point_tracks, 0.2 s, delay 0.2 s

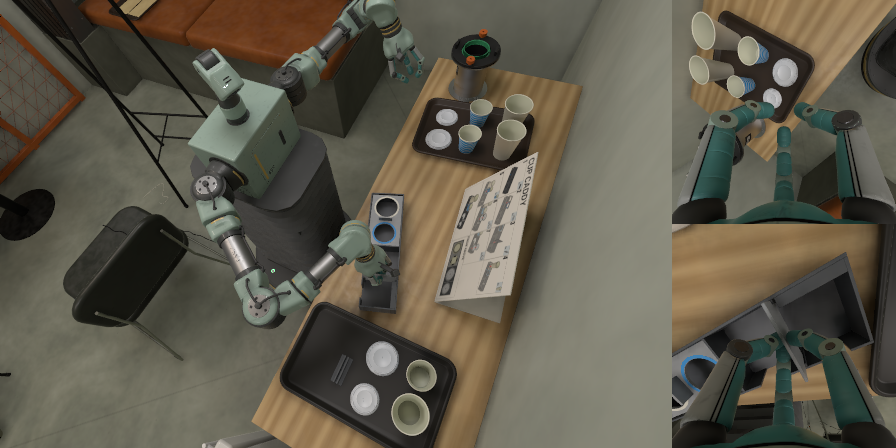R 133 153 1094, 36 49 79, -86 49 9, 1, tips 0 -7 146, 10 6 147, -6 3 146. L 239 -477 1142, 50 54 68, -76 65 4, 27, tips 0 22 147, 19 -11 146, -19 -11 146. Base. Camera 1130, -15 -44 -89
0: (367.3, 256.8, 0.998)
1: (381.7, 271.5, 1.093)
2: (375.8, 274.7, 1.094)
3: (0.000, -0.007, 0.146)
4: (0.010, 0.006, 0.147)
5: (-0.006, 0.003, 0.146)
10: (395.7, 39.7, 1.060)
11: (404.4, 78.2, 1.143)
12: (415.8, 68.3, 1.141)
13: (0.000, 0.022, 0.147)
14: (0.019, -0.011, 0.146)
15: (-0.019, -0.011, 0.146)
base: (0.000, 0.000, 0.000)

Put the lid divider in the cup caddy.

0: (367.5, 258.6, 1.009)
1: (381.7, 273.0, 1.103)
2: (376.0, 276.1, 1.105)
3: (0.000, 0.006, 0.140)
4: (-0.006, -0.006, 0.136)
5: (0.009, -0.005, 0.136)
10: (395.8, 39.8, 1.060)
11: (404.4, 78.2, 1.143)
12: (415.9, 68.3, 1.141)
